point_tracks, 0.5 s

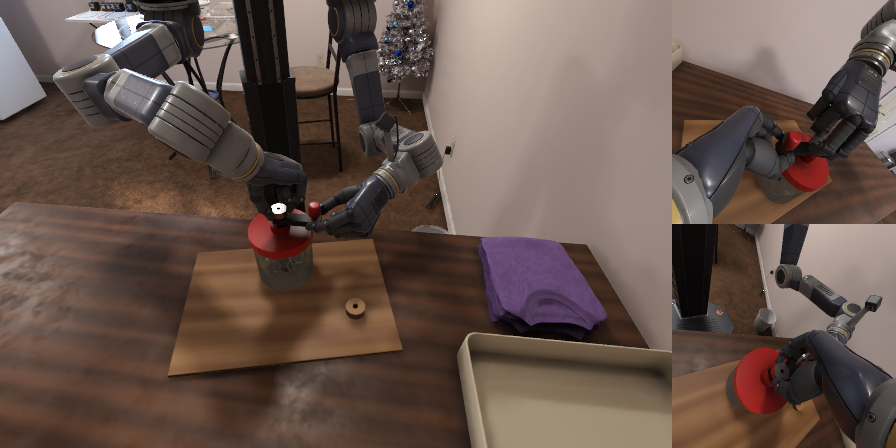R -101 -26 590, 0 73 68, 66 -51 56, 20, tips 15 30 123, 25 65 124, 5 64 124, -10 40 61, -21 40 56. L -40 -7 603, -91 27 30, 4 -68 73, 6, tips 14 -32 123, 15 -62 125, 6 -45 63, -10 -43 56, -22 -42 51. Base. Camera 556, 0 -73 -68
0: (268.3, 147.2, 0.508)
1: (268.4, 213.7, 0.579)
2: (285.6, 202.5, 0.601)
3: (0.015, 0.030, 0.123)
4: (0.025, 0.065, 0.124)
5: (0.005, 0.064, 0.124)
6: (-0.010, 0.040, 0.061)
7: (-0.021, 0.040, 0.056)
10: (376.5, 199.3, 0.567)
11: (313.3, 214.1, 0.613)
12: (312.0, 224.0, 0.593)
13: (0.014, -0.032, 0.123)
14: (0.015, -0.062, 0.125)
15: (0.006, -0.045, 0.063)
16: (-0.010, -0.043, 0.056)
17: (-0.022, -0.042, 0.051)
base: (0.000, 0.000, 0.000)

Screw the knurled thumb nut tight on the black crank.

0: (268.1, 147.5, 0.507)
1: (269.4, 208.8, 0.587)
2: (284.4, 207.8, 0.590)
3: (0.018, 0.050, 0.116)
4: (0.022, 0.055, 0.122)
5: (0.006, 0.056, 0.121)
6: (-0.010, 0.041, 0.057)
7: (-0.021, 0.041, 0.052)
10: (376.0, 199.2, 0.567)
11: (312.8, 215.1, 0.610)
12: (311.8, 222.6, 0.596)
13: (0.020, -0.069, 0.105)
14: (0.024, -0.022, 0.101)
16: (-0.011, -0.043, 0.056)
